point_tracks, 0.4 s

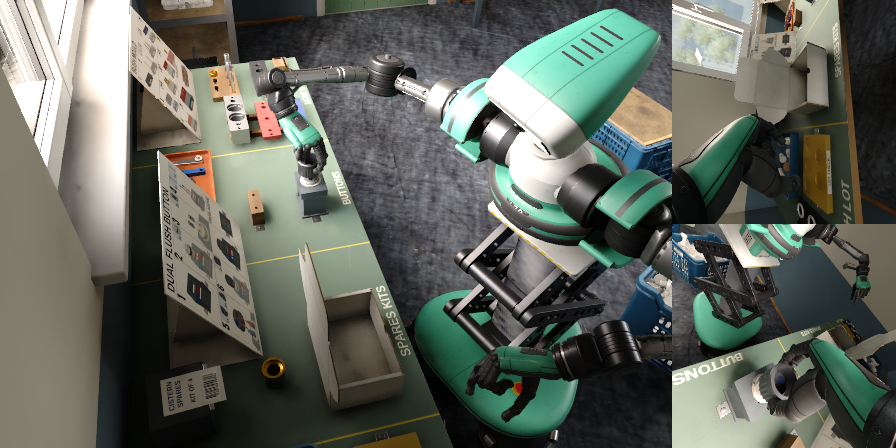R -68 -158 1442, -1 71 70, 74 47 -48, 50, tips 15 13 124, 24 78 126, 6 78 125, -10 42 56, -22 41 51. L 255 294 942, -44 85 28, 79 52 -34, 34, tips 15 -13 125, 15 -81 126, 6 -43 74, -10 -40 66, -21 -39 60. Base. Camera 1047, 0 -71 -70
0: (307.0, 121.2, 1.358)
1: (298.7, 155.1, 1.458)
2: (318.3, 166.6, 1.425)
3: (0.015, 0.013, 0.124)
4: (0.024, 0.078, 0.126)
5: (0.006, 0.078, 0.125)
6: (-0.010, 0.042, 0.056)
7: (-0.022, 0.041, 0.051)
10: (527.2, 342.4, 0.909)
11: (503.0, 409.9, 0.933)
12: (474.5, 389.7, 0.952)
13: (0.015, -0.013, 0.125)
14: (0.015, -0.081, 0.126)
15: (0.006, -0.043, 0.074)
16: (-0.010, -0.040, 0.066)
17: (-0.021, -0.039, 0.060)
base: (0.000, 0.000, 0.000)

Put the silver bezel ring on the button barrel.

0: (307.0, 125.3, 1.365)
1: (300.7, 160.0, 1.463)
2: (316.0, 169.0, 1.437)
3: (0.016, 0.034, 0.121)
4: (0.023, 0.067, 0.124)
5: (0.006, 0.067, 0.123)
6: (-0.011, 0.042, 0.056)
7: (-0.021, 0.041, 0.051)
10: (527.2, 342.4, 0.909)
11: (503.0, 410.0, 0.933)
12: (474.5, 389.8, 0.952)
16: (-0.010, -0.040, 0.065)
